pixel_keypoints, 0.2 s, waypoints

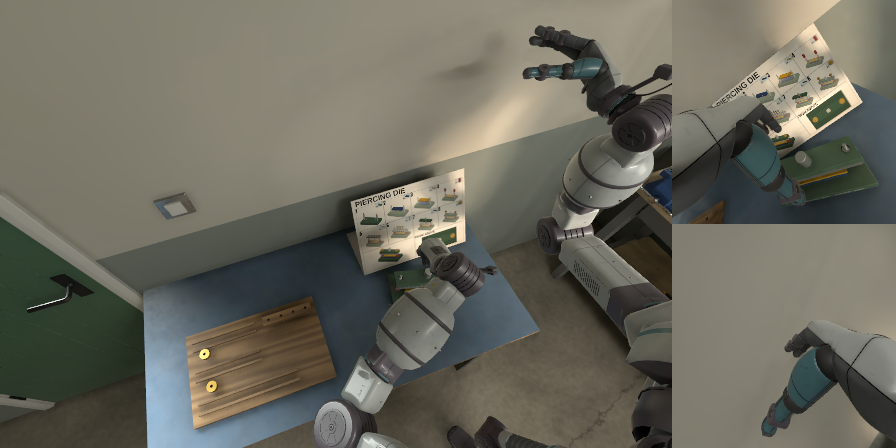R 426 -362 723, -91 -33 25, 41 -80 45, 119, tips 21 -14 152, 30 130 154, 6 130 155. L 288 132 1059, 0 51 86, 25 83 -49, 75, tips 22 8 153, 22 -122 155, 9 -54 93. Base. Camera 1156, -3 -55 -83

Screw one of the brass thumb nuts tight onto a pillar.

R760262499t500500500i500500500m500500500 L587547493584588497572555490t499488500i499512500m500500501 B500500500
